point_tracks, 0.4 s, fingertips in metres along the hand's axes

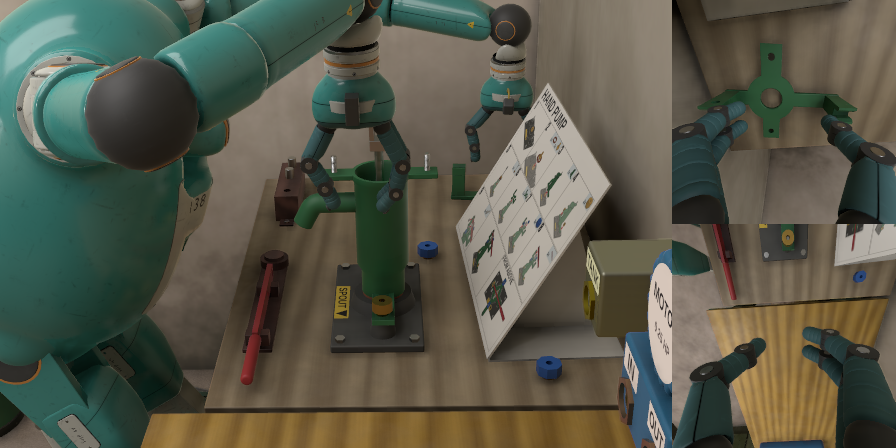R 25 -32 1120, 5 90 44, 100 -2 -7, 40, tips 0 -29 146, 12 28 146, -12 28 146. L 300 -124 1760, 4 90 44, -99 -4 16, 83, tips 0 51 145, 12 -50 146, -12 -49 147. Base. Camera 757, -4 -90 -44
0: (352.4, 94.2, 1.067)
1: (330.9, 195.6, 1.122)
2: (383.8, 194.2, 1.118)
3 thumb: (0.000, -0.029, 0.146)
4 index: (0.012, 0.028, 0.146)
5 middle: (-0.012, 0.028, 0.146)
10: (505.9, 89.6, 1.707)
11: (474.0, 152.9, 1.769)
12: (532.5, 154.6, 1.752)
13 thumb: (0.000, 0.051, 0.145)
14 index: (0.012, -0.050, 0.146)
15 middle: (-0.012, -0.049, 0.147)
base: (0.000, 0.000, 0.000)

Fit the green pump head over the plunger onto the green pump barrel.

0: (352.3, 94.0, 1.067)
1: (330.6, 195.5, 1.122)
2: (384.0, 194.1, 1.118)
4 index: (0.012, 0.029, 0.146)
5 middle: (-0.012, 0.029, 0.146)
10: (505.2, 111.3, 1.723)
11: (473.6, 173.3, 1.785)
12: (531.8, 175.2, 1.768)
15 middle: (-0.012, -0.050, 0.147)
